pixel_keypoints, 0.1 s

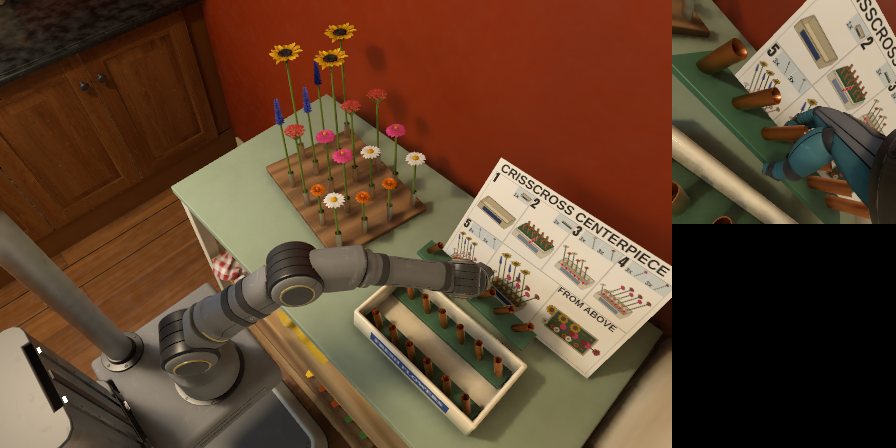R 304 146 1042, 1 59 81, 75 -54 38, 46, tips 13 14 105, 18 72 106, 3 73 105. Base. Camera 1017, -1 -58 -81

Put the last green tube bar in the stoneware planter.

R634550461616605466630584462t502529492i500481498m500488498
